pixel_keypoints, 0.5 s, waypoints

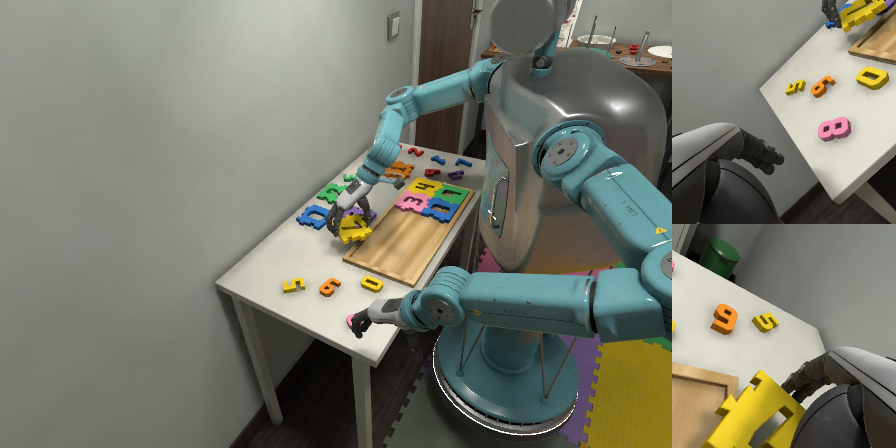R 43 5 1141, 6 79 61, -92 28 -28, 83, tips 15 -1 125, 21 96 126, 4 97 125. L 101 224 788, 7 80 60, 84 28 -46, 96, tips 15 12 123, 21 -106 124, 4 -106 125. Base. Camera 766, -7 -79 -61

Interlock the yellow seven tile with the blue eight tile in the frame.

R541439511547480525534508493t500503500i500498500m499500500 L552609500580693500525655500 B500500500
